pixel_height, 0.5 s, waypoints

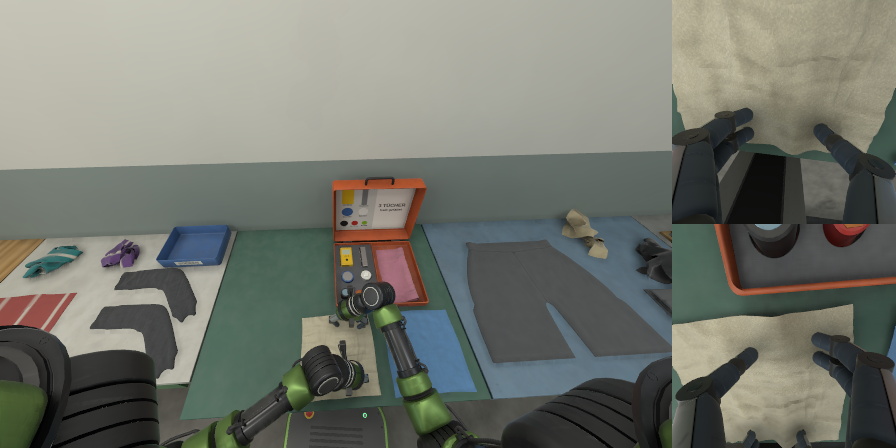R 42 822 267, -3 100 0, 100 3 6, 59, tips 0 -37 145, 12 38 146, -12 39 146. L 24 823 97, -6 100 0, 100 6 6, 66, tips 0 42 145, 12 -42 147, -12 -41 147. Base. Camera 852, 0 74 67, 100 0 0

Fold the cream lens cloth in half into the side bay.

R337323029500500498501t500498500i500500501m500499500 L340381027500499494494t500497500i500504500m500503500
